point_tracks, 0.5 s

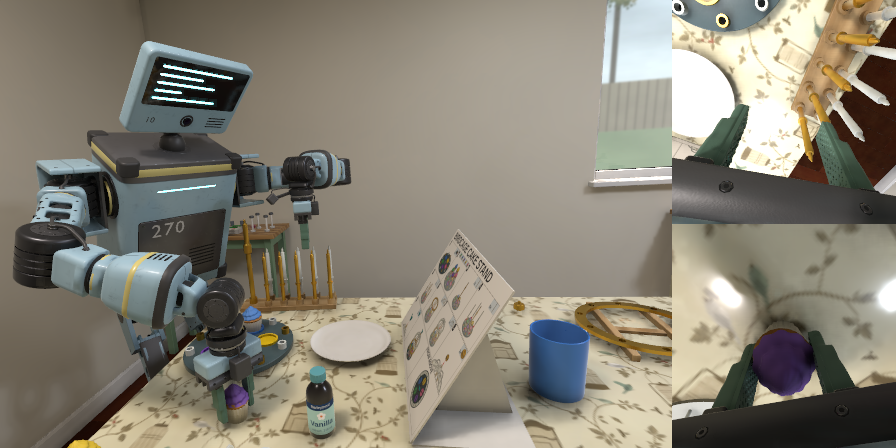R -187 340 664, 6 98 20, 66 -19 73, 46. L -88 51 1026, 7 98 19, -7 -19 98, 66. Base. Camera 470, -6 -98 -19
0: (227.1, 346.7, 0.640)
1: (219.1, 415.5, 0.640)
2: (249.7, 395.5, 0.688)
10: (301.1, 199.3, 1.003)
11: (304.8, 237.2, 1.068)
12: (304.4, 244.3, 0.985)
base: (0.000, 0.000, 0.000)

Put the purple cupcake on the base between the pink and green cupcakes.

0: (218.9, 314.1, 0.659)
1: (211.2, 380.8, 0.659)
2: (241.1, 364.0, 0.706)
10: (301.1, 199.3, 1.003)
11: (304.8, 237.2, 1.068)
12: (304.4, 244.3, 0.984)
